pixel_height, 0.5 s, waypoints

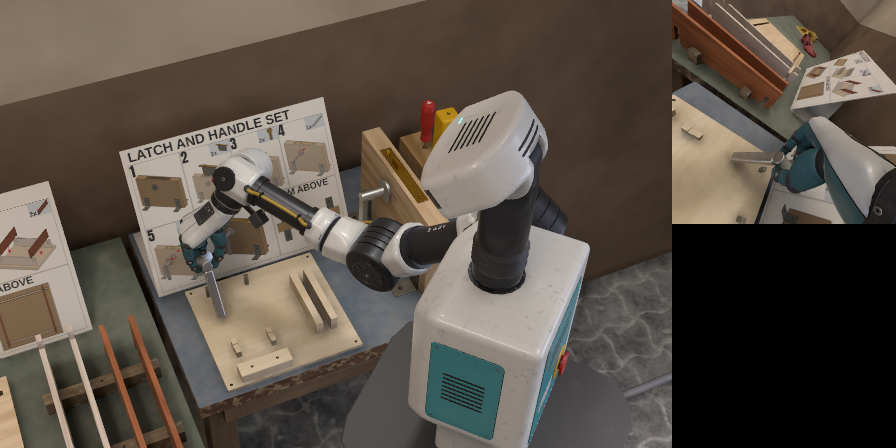R -247 1401 1285, 0 100 0, -92 0 -40, 8, tips 15 30 125, 15 62 126, 7 44 69, -10 41 61, -21 40 55. Base. Camera 1498, 0 71 71, 100 0 0

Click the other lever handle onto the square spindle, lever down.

R204246163500500500492t500503499i500496499m500500501r500500500l500500501 B500500499
